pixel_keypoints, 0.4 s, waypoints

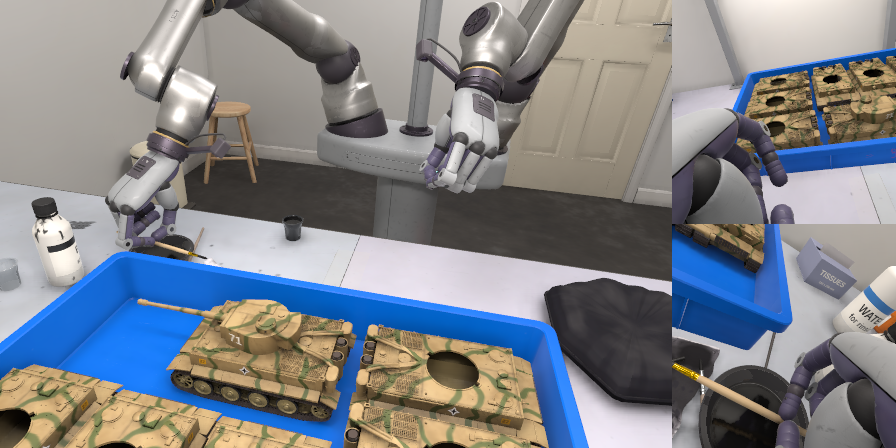R -296 39 716, -3 88 47, -61 36 -71, 0, tips 18 41 113, 24 57 113, 6 32 82, -11 28 73. L 129 -46 622, -42 82 38, -8 -45 89, 0, tips 18 -35 113, 25 -67 115, 5 -36 98, -11 -31 88. Camera 412, 3 -88 -48

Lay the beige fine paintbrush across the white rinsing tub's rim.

R304435503324533505310542500t500501498i500499499m500500500r500500501 L637332500589446497592453503t500500501i500501500m500500499r500500500
